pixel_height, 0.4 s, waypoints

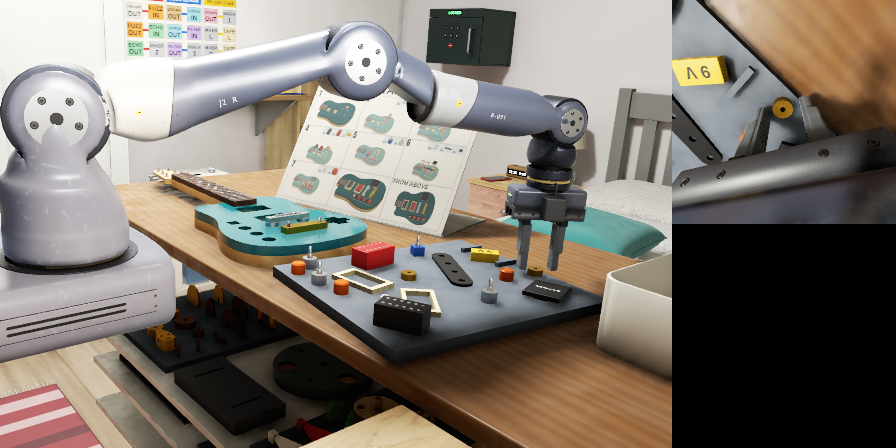R 334 315 987, 0 100 0, 100 0 4, 38. Base. Camera 354, 1 26 97, 100 -4 0

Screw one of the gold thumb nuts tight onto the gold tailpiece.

R536264033500500500500 B500500500
